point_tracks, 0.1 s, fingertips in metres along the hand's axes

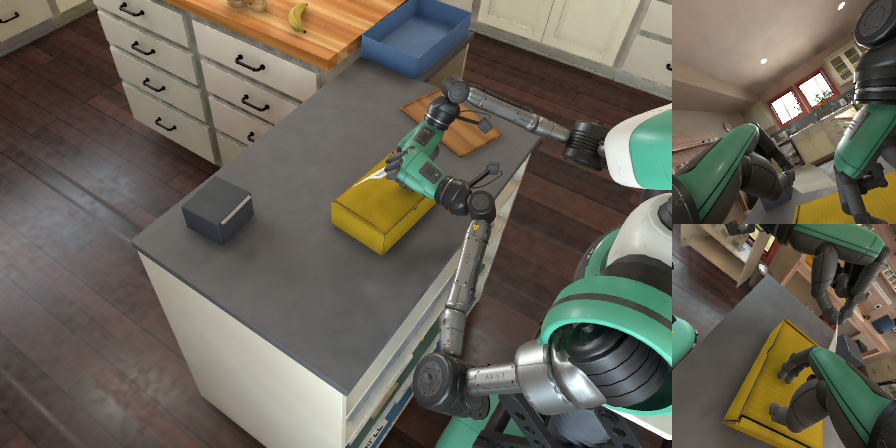R 189 -104 1308, -3 61 79, -70 56 -45, 36, tips 15 21 124, 23 71 125, 6 73 125, -10 40 66, -21 39 60. L 115 -119 1178, -57 -1 82, 55 74 39, 0, tips 15 -34 123, 18 -44 123, 7 -45 63, -10 -43 56, -22 -42 51. Base. Camera 1871, 0 -65 -76
0: (423.6, 140.7, 1.213)
1: (423.4, 172.0, 1.321)
2: (408.2, 184.5, 1.295)
3 thumb: (0.015, 0.021, 0.124)
4 index: (0.023, 0.071, 0.125)
5 middle: (0.006, 0.073, 0.125)
6 ring: (-0.010, 0.040, 0.066)
7 little: (-0.021, 0.039, 0.060)
10: (430.4, 161.8, 1.079)
11: (392.3, 170.1, 1.182)
12: (387.5, 162.7, 1.174)
13 thumb: (0.015, -0.034, 0.123)
14 index: (0.018, -0.044, 0.123)
15 middle: (0.007, -0.045, 0.063)
16 ring: (-0.010, -0.043, 0.056)
17 little: (-0.022, -0.042, 0.051)
base: (0.000, 0.000, 0.000)

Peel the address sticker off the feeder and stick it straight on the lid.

0: (423.5, 140.1, 1.210)
1: (423.7, 170.9, 1.319)
2: (407.8, 184.1, 1.293)
4 index: (0.024, 0.076, 0.126)
10: (433.0, 159.0, 1.088)
11: (394.4, 168.0, 1.190)
12: (389.6, 160.6, 1.182)
13 thumb: (0.018, -0.049, 0.118)
14 index: (0.021, -0.030, 0.116)
17 little: (-0.021, -0.041, 0.051)
